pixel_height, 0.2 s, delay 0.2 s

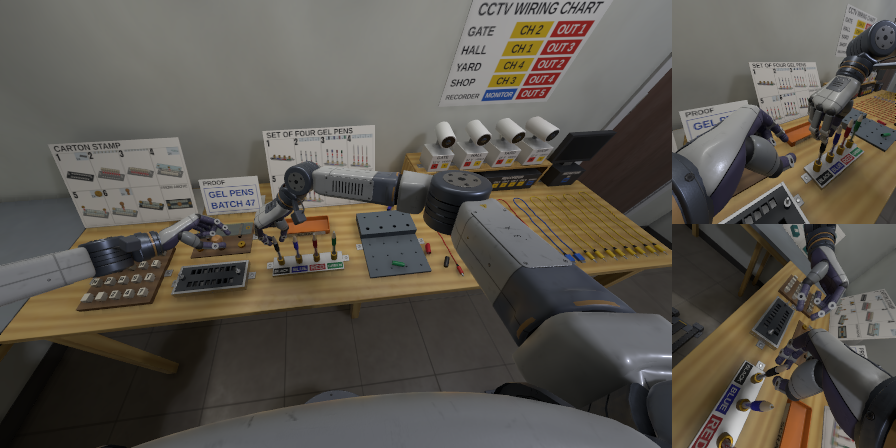R -176 518 397, 0 100 0, -99 0 -14, 17, tips 15 31 124, 24 63 125, 6 63 125, -10 40 66, -21 39 59. L -305 480 372, 72 68 12, -13 30 -94, 10, tips 15 -29 124, 15 -64 125, 7 -44 74, -10 -40 66, -21 -39 60. Base. Head -7 49. Camera 655, 0 75 66, 100 0 0

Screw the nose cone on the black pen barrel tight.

R274238138500418500500t500500500i500500500m500501500r500500500l500500500 L222237175500500500501t500500500i500500500m500500499l500500500 B500500500
